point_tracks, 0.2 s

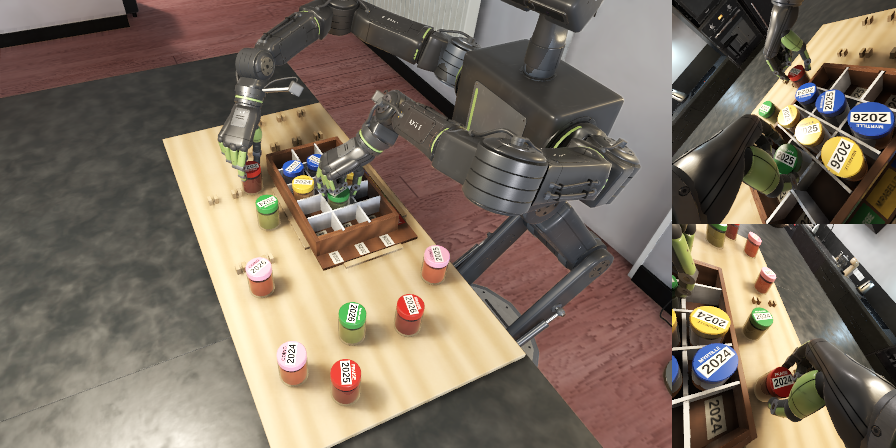R -193 -126 1099, 0 71 70, -35 66 -67, 30, tips 15 16 124, 15 77 126, 6 44 74, -10 40 66, -22 39 60. L 5 -69 1029, -1 71 70, 100 -4 5, 26, tips 15 -18 124, 15 -74 126, 6 -45 63, -11 -43 56, -22 -42 51. Base. Camera 759, 0 -71 -70
0: (241.9, 121.3, 1.015)
1: (254.1, 160.8, 1.116)
2: (243.9, 173.6, 1.083)
3: (0.015, 0.016, 0.124)
4: (0.015, 0.077, 0.126)
5: (0.006, 0.044, 0.074)
6: (-0.010, 0.040, 0.066)
7: (-0.022, 0.039, 0.060)
10: (338.2, 142.9, 0.945)
11: (348.4, 189.8, 1.030)
12: (326.4, 190.6, 1.028)
13: (0.015, -0.018, 0.124)
14: (0.015, -0.074, 0.126)
15: (0.006, -0.045, 0.063)
16: (-0.011, -0.043, 0.056)
17: (-0.022, -0.042, 0.051)
base: (0.000, 0.000, 0.000)

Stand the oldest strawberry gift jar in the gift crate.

0: (241.8, 121.2, 1.015)
1: (253.5, 161.2, 1.115)
2: (244.2, 172.9, 1.084)
3: (0.015, 0.019, 0.124)
4: (0.015, 0.073, 0.126)
7: (-0.021, 0.039, 0.060)
10: (338.3, 143.4, 0.946)
11: (349.6, 190.2, 1.031)
12: (325.6, 191.1, 1.028)
13: (0.015, -0.014, 0.124)
14: (0.015, -0.079, 0.126)
16: (-0.010, -0.042, 0.056)
17: (-0.021, -0.041, 0.051)
